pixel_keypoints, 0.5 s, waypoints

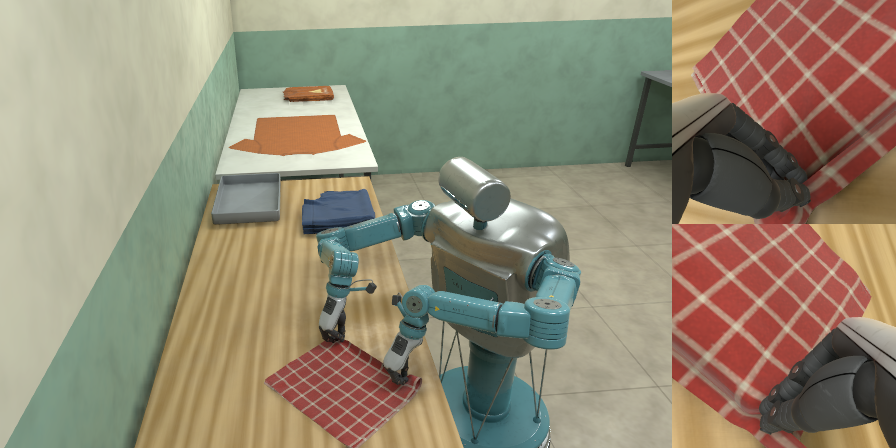R 11 315 1530, 25 73 64, -66 61 -43, 0, tips 13 39 126, 21 46 124, 4 51 126. L 168 382 1395, 25 72 64, 66 -61 43, 0, tips 17 -40 125, 22 -53 126, 4 -49 126. Base. Camera 1018, -2 -89 -46

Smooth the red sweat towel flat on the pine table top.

R491629498505663500501670500t503520494i500497498m501494497 L555685499568718500563727501t500486495i499510496m500506497 B500500500
